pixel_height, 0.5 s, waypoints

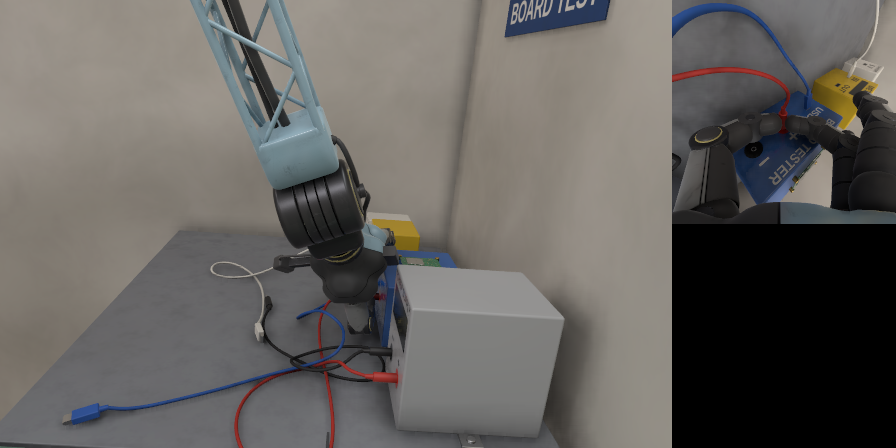R 74 330 726, 30 68 67, 1 -71 71, 3, tips 0 -15 159, 30 95 176, 0 11 161, -30 94 177. Camera 378, 2 29 96, 100 -7 0

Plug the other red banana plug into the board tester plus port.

R365293048500500500497t500518487i500499500m500474482r500500500
